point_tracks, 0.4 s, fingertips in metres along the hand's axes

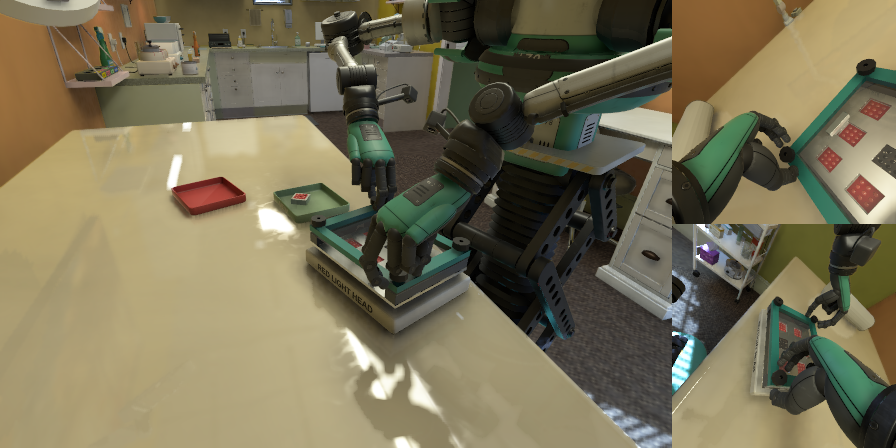R 75 -49 692, -1 89 46, 24 45 -86, 37, tips 15 21 124, 24 73 125, 6 73 125, -10 40 66, -21 39 60. L 82 62 490, 0 88 48, 94 -16 30, 37, tips 15 -20 124, 23 -73 126, 6 -73 125, -10 -40 66, -22 -39 59. Base. Camera 380, 1 -88 -47
0: (379.6, 132.4, 0.636)
1: (370.6, 191.0, 0.716)
2: (380.6, 202.9, 0.667)
3 thumb: (0.015, 0.021, 0.124)
4 index: (0.024, 0.073, 0.125)
5 middle: (0.006, 0.073, 0.125)
6 ring: (-0.010, 0.040, 0.066)
7 little: (-0.021, 0.039, 0.060)
10: (405.7, 186.2, 0.432)
11: (416.4, 266.1, 0.498)
12: (377.6, 274.8, 0.481)
13 thumb: (0.015, -0.020, 0.124)
14 index: (0.023, -0.073, 0.126)
15 middle: (0.006, -0.073, 0.125)
16 ring: (-0.010, -0.040, 0.066)
17 little: (-0.022, -0.039, 0.059)
base: (0.000, 0.000, 0.000)

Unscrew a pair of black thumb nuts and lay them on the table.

0: (379.8, 132.5, 0.636)
1: (371.7, 192.2, 0.711)
2: (379.9, 201.9, 0.672)
3 thumb: (0.016, 0.024, 0.124)
4 index: (0.024, 0.069, 0.125)
5 middle: (0.006, 0.069, 0.125)
6 ring: (-0.010, 0.040, 0.065)
10: (405.8, 187.8, 0.432)
11: (411.8, 268.4, 0.496)
12: (382.6, 275.3, 0.483)
13 thumb: (0.015, -0.027, 0.124)
14 index: (0.023, -0.066, 0.126)
15 middle: (0.006, -0.067, 0.125)
16 ring: (-0.010, -0.041, 0.066)
17 little: (-0.021, -0.040, 0.059)
